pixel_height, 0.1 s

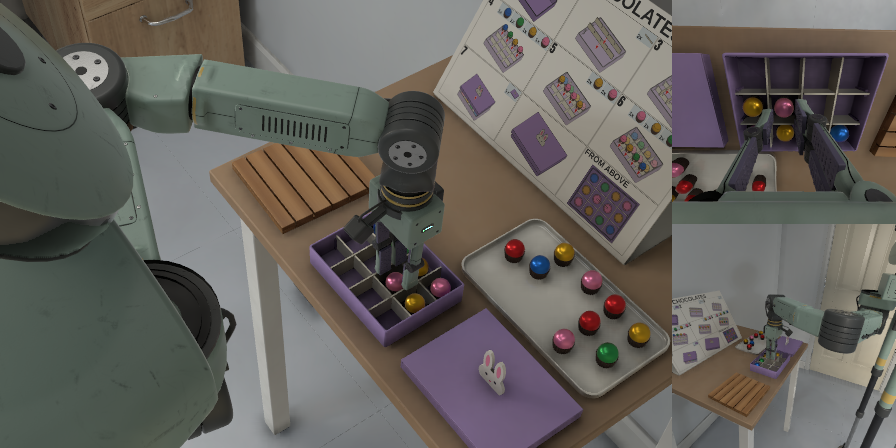R 82 1004 772, 0 100 0, -58 0 82, 28. Base. Camera 1054, 0 76 64, 100 0 0

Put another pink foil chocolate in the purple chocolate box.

R409260067500500500503 B500500500
